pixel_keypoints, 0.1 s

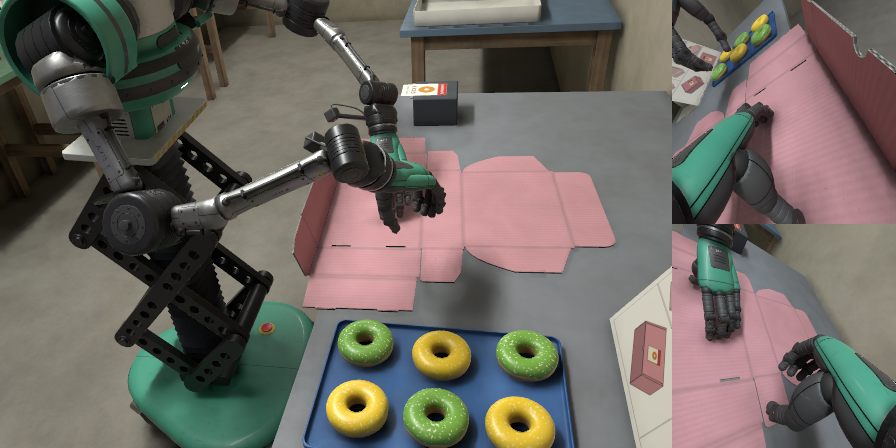R 119 -13 952, 20 75 63, 72 -55 42, 44, tips 15 18 124, 21 76 125, 4 76 125, -13 77 122, -28 79 109. L 98 -50 1200, 11 84 54, -3 -54 84, 96, tips 15 37 105, 21 -130 107, 4 -130 108, -12 -131 105, -30 -124 85. Base. Camera 1442, -10 -82 -56

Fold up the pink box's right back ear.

R579426490578528492595494496t500500500i500500500m500501499r500500500l500501500 L541397509543451510547494512t500495504i500500500m501511507r500500500l500499499 B500500500
